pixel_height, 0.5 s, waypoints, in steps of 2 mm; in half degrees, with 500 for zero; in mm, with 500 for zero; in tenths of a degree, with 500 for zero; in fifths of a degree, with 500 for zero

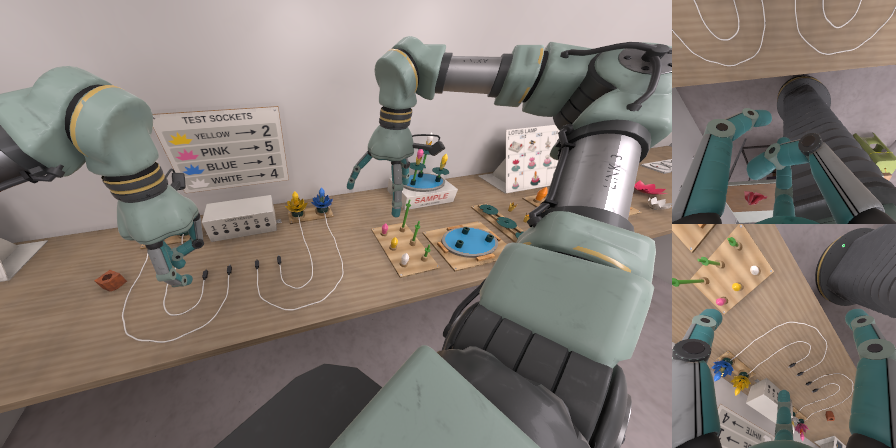R 113 288 470, 0 100 0, -77 0 -64, 142, tips 0 -82 147, 71 41 147, -71 41 147. L -251 309 259, 0 100 0, 77 0 64, 36, tips 0 -28 103, 21 -12 147, -21 -12 147. Base. Head -40 40. Camera 1481, 0 64 77, 100 0 0

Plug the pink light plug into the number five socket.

R383190596500500500500 L189264586500500500500t500500499i499500500m501500500 B616549336
